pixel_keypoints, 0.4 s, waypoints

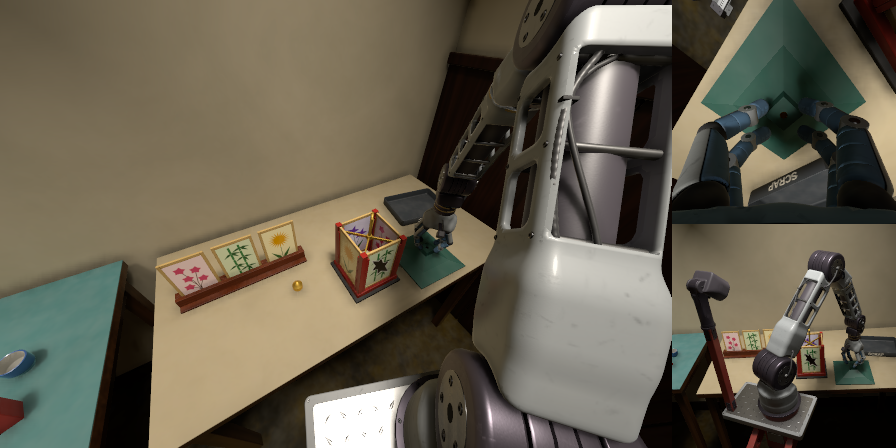R 312 67 755, 0 72 69, -96 -20 21, 32, tips 18 -24 146, 18 24 146, -18 24 147, -18 -24 146. Base. Head -9 43. Camera 1402, 0 -73 -69

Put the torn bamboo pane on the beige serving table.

R606451369600503380586497387t500506500i500495500m500494500r500506500 B500500500
